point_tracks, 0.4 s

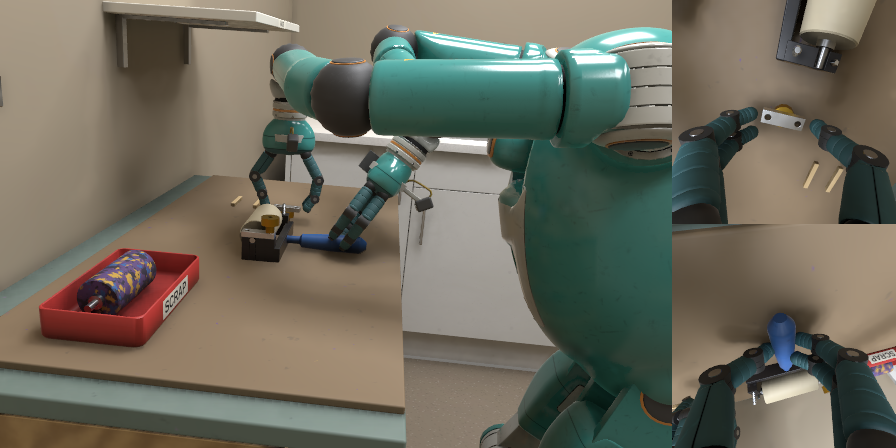R 10 18 896, -60 79 10, -7 7 -99, 18, tips 0 -19 145, 12 18 146, -12 14 144. L -89 -41 1025, -6 96 28, -99 -3 -12, 57, tips 0 38 146, 12 -37 147, -12 -37 147. Base. Camera 309, 7 -96 -29
0: (388.3, 173.4, 0.884)
1: (341.9, 233.7, 0.915)
2: (340.4, 236.0, 0.877)
3: (0.000, -0.019, 0.145)
4: (0.012, 0.018, 0.146)
5: (-0.012, 0.014, 0.144)
10: (288.1, 133.1, 0.991)
11: (263.6, 199.5, 1.021)
12: (306.9, 201.1, 1.030)
13: (0.000, 0.038, 0.146)
14: (0.012, -0.037, 0.147)
15: (-0.012, -0.037, 0.147)
base: (0.000, 0.000, 0.000)

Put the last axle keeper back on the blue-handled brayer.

0: (388.3, 173.5, 0.884)
1: (341.6, 234.2, 0.907)
2: (340.8, 235.5, 0.884)
3: (0.000, -0.009, 0.142)
4: (0.012, 0.008, 0.142)
5: (-0.012, 0.008, 0.142)
10: (288.0, 136.6, 0.993)
11: (264.4, 202.8, 1.023)
12: (305.8, 204.3, 1.031)
13: (0.000, 0.034, 0.146)
14: (0.012, -0.033, 0.147)
15: (-0.012, -0.033, 0.147)
